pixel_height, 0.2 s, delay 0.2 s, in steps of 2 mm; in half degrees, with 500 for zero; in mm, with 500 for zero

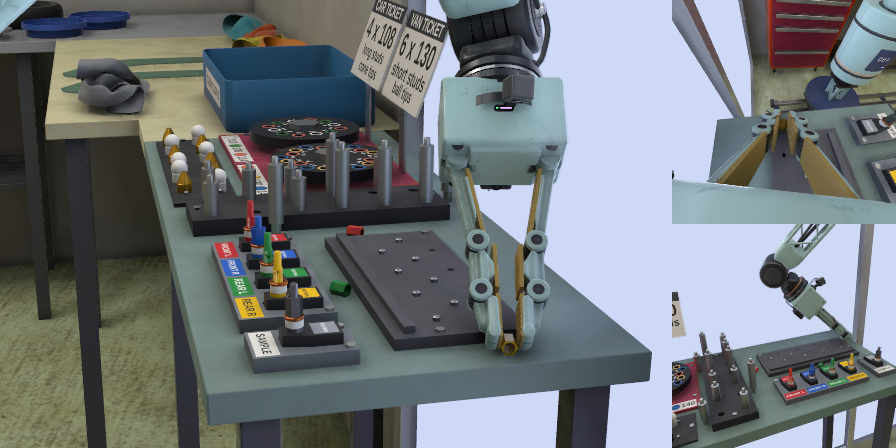R 156 379 939, -3 70 -71, -100 0 4, 15. Camera 1208, 0 29 96, 100 0 0

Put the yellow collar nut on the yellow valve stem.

R505312418501499502495
